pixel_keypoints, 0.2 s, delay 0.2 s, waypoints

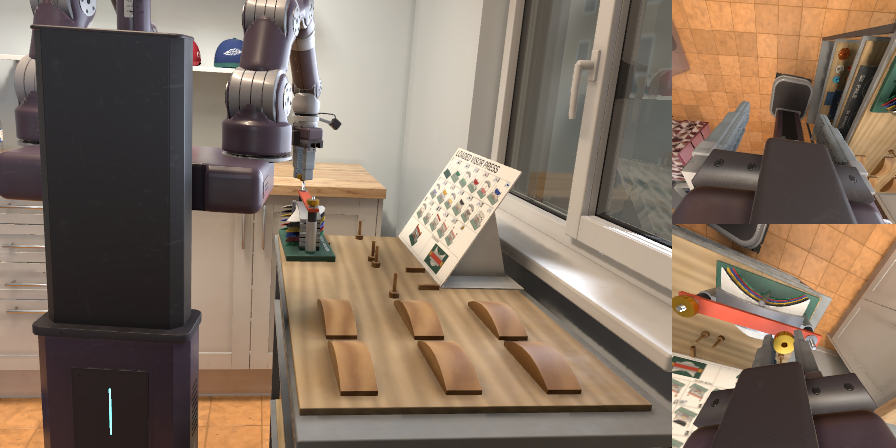R -86 -129 1599, -6 97 23, -63 -21 75, 29. L -466 -219 1477, -6 97 24, 100 6 1, 94. Base. Camera 455, 6 -97 -24

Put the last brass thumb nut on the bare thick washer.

R464353524465422532459421517 L306287500330365499283360499 B500500500
